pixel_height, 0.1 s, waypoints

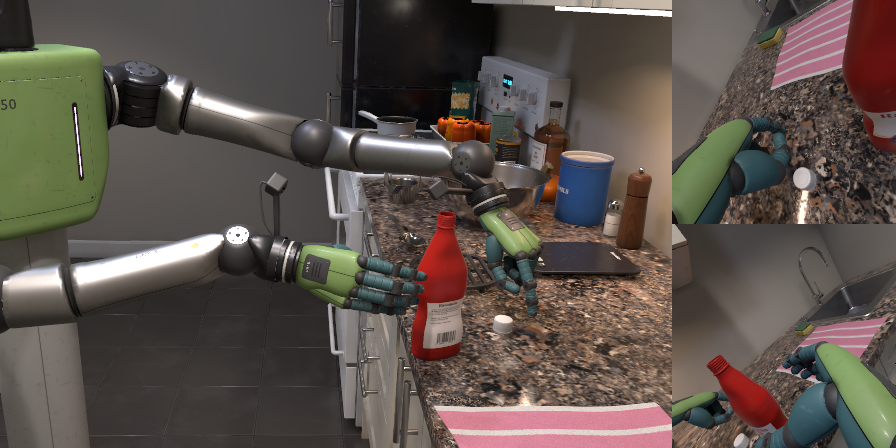R 94 365 874, 86 28 43, 48 -14 -87, 88, tips 15 -5 124, 21 98 126, 4 98 125, -12 99 122, -28 99 105. L 286 447 990, 0 100 0, -62 0 78, 0, tips 33 -78 94, 29 -110 121, 6 -40 64, -10 -37 59, -22 -38 55. Camera 510, 1 32 95, 100 -3 0

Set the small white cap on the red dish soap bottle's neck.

R394271145500500501499t500500500i500500500m500499500r500500500l500501500 L505294064501498500500t500498500i500500500m500500500r500500500l500500500
